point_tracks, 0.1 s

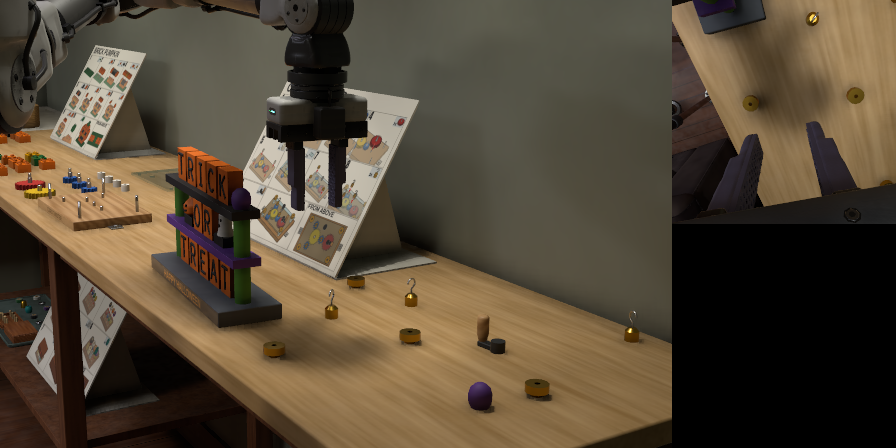R -23 -31 1193, -1 97 24, 91 -9 41, 38. Base. Camera 434, 0 -97 -23
0: (316.3, 96.7, 1.165)
1: (293.5, 199.0, 1.181)
2: (337.5, 195.0, 1.205)
base: (0.000, 0.000, 0.000)

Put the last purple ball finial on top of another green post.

0: (351.6, 116.2, 1.127)
1: (328.3, 221.9, 1.143)
2: (373.3, 217.2, 1.166)
